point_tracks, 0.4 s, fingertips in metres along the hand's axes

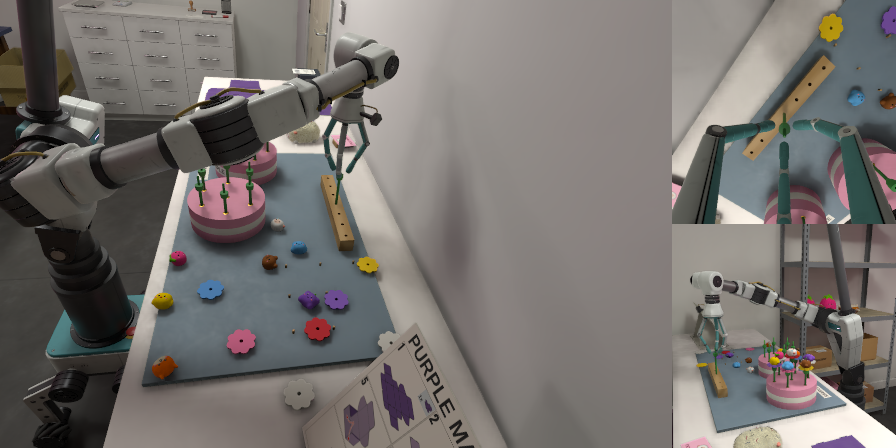R 12 -145 981, -11 78 62, -93 14 -33, 32, tips 0 -22 200, 19 11 199, -19 11 199. Base. Camera 652, 11 -78 -62
0: (345.1, 126.8, 0.907)
1: (348.5, 168.1, 0.990)
2: (330.5, 169.8, 0.973)
3 thumb: (0.000, -0.022, 0.200)
4 index: (0.019, 0.011, 0.199)
5 middle: (-0.019, 0.011, 0.199)
base: (0.000, 0.000, 0.000)

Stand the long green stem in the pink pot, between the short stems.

0: (344.2, 132.3, 0.915)
1: (347.6, 172.9, 0.998)
2: (329.8, 174.6, 0.981)
4 index: (0.018, 0.011, 0.199)
5 middle: (-0.019, 0.012, 0.199)
